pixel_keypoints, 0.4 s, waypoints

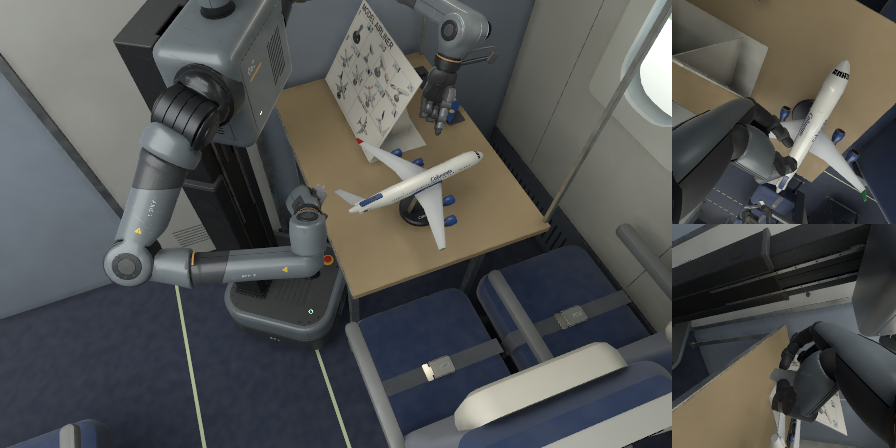R -50 -39 1131, 44 1 90, -66 -68 33, 5, tips 17 29 108, 25 58 109, 6 45 65, -13 42 58. L 248 -237 1125, -15 99 -2, 13 0 -99, 5, tips 17 -31 124, 25 -61 125, 6 -44 75, -13 -40 67. Base. Camera 1939, -6 -55 -84

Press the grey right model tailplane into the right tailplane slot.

R513415449530433460525426458t501505498i500497498m500500500r500500500 L607280508603351506599354512t500500500i500500500m500499500r500499500
